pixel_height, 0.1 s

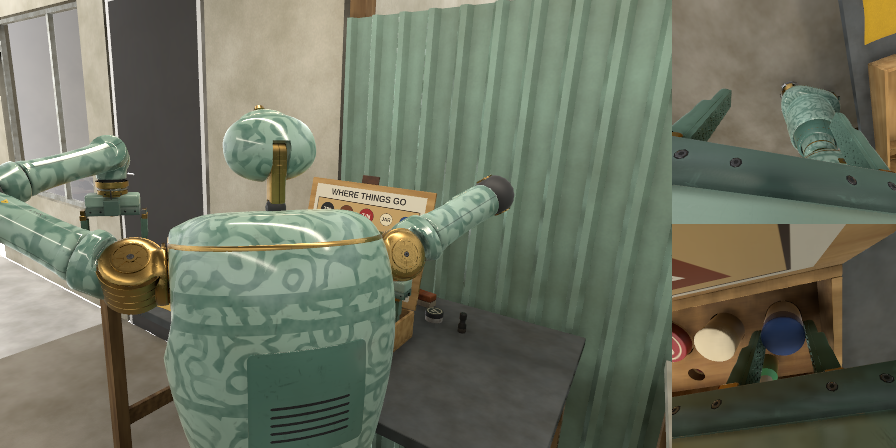R 162 534 1131, 0 100 1, 83 0 -56, 43. L -510 310 1008, 0 100 0, 94 0 34, 110. Base. Camera 599, 1 23 97, 100 -4 0

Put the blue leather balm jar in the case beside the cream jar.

R386318061500500500494 L116243289 B500500500
